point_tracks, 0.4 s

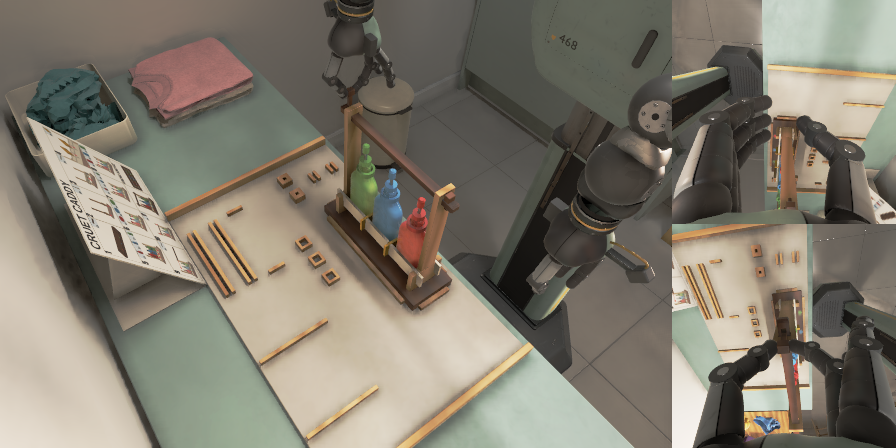R 27 -256 918, -3 61 79, 84 -42 35, 10, tips 0 -16 143, 23 84 143, 0 12 145, -23 79 145. L 324 80 733, 1 60 80, -82 46 -34, 29, tips 0 24 145, 23 -22 146, 0 -22 146, -23 -22 146. Base. Camera 949, -1 -60 -80
0: (353.1, 28.1, 0.823)
1: (342.7, 89.6, 0.913)
2: (355.7, 84.6, 0.923)
3: (0.000, -0.016, 0.143)
4: (0.023, 0.084, 0.143)
5: (0.000, 0.012, 0.145)
6: (-0.023, 0.079, 0.145)
10: (582.1, 229.4, 0.637)
11: (539.4, 284.6, 0.725)
12: (561.1, 268.4, 0.742)
13: (0.000, 0.024, 0.145)
14: (0.023, -0.022, 0.146)
15: (0.000, -0.022, 0.146)
16: (-0.023, -0.022, 0.146)
base: (0.000, 0.000, 0.000)

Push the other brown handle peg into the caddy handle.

0: (352.9, 29.5, 0.824)
1: (344.6, 89.7, 0.916)
2: (353.3, 86.3, 0.923)
3: (0.000, 0.005, 0.133)
4: (0.023, 0.089, 0.140)
5: (0.000, -0.019, 0.126)
10: (582.2, 229.2, 0.637)
11: (539.4, 284.5, 0.725)
12: (561.1, 268.3, 0.742)
base: (0.000, 0.000, 0.001)
